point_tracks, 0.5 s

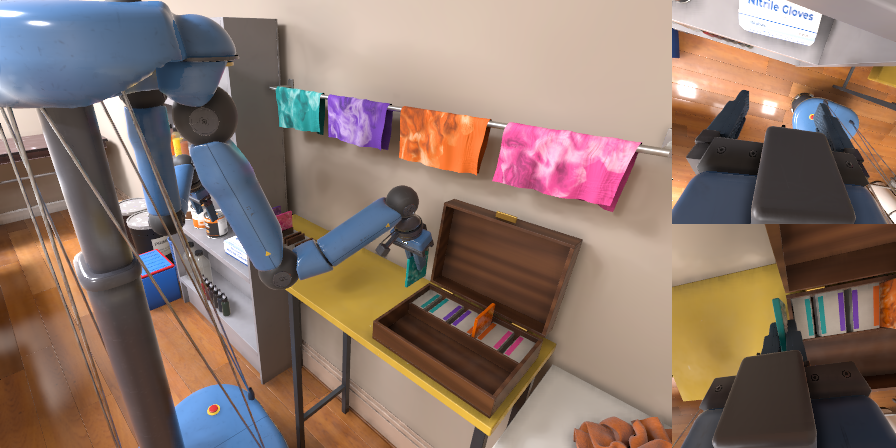R 219 103 1034, 30 69 66, 69 33 -65, 12. L -512 -40 1529, 17 78 60, 75 30 -59, 94. Base. Camera 693, 1 -90 -44
0: (409.0, 231.1, 0.955)
1: (411.8, 259.0, 1.044)
2: (421.6, 263.6, 1.024)
10: (193.9, 187.5, 1.457)
11: (213.7, 217.1, 1.495)
12: (197.8, 209.0, 1.563)
base: (0.000, 0.000, 0.000)

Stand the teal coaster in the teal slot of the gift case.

0: (429.6, 246.3, 0.930)
1: (432.8, 274.5, 1.016)
2: (439.4, 277.7, 1.003)
10: (193.9, 187.5, 1.457)
11: (213.6, 217.1, 1.495)
12: (197.8, 209.0, 1.563)
